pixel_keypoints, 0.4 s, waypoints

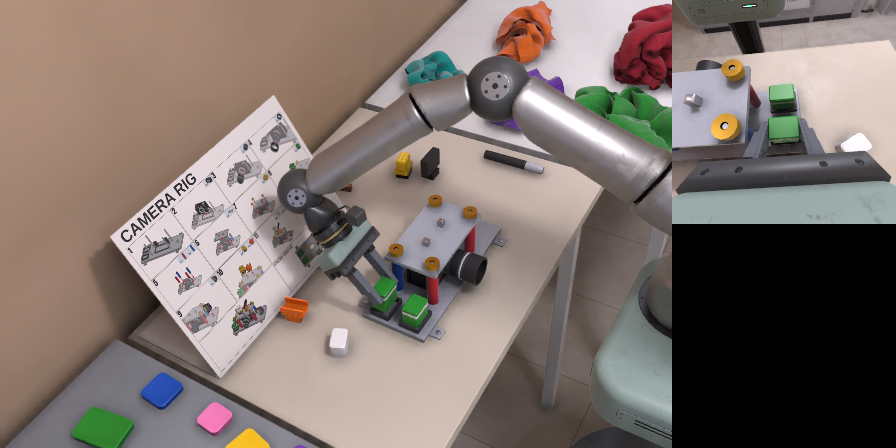R 81 112 1349, 63 75 19, -54 61 -57, 40. Base. Camera 1063, -10 -73 -68

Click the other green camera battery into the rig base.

R503528509553590506539618510 B500500500
